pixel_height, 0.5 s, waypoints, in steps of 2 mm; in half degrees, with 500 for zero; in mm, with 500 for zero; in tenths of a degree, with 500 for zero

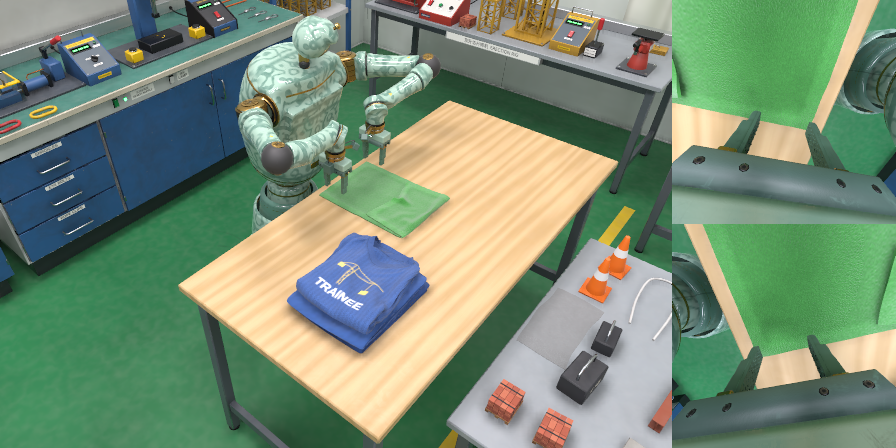R -12 1180 1595, 1 100 0, 76 -1 -65, 64. L 129 1179 1767, 0 100 -1, -76 1 65, 64. Base. Camera 2033, -1 65 76, 100 1 0

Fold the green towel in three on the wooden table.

R333193409499500500500 L372164410500500499500 B500500500
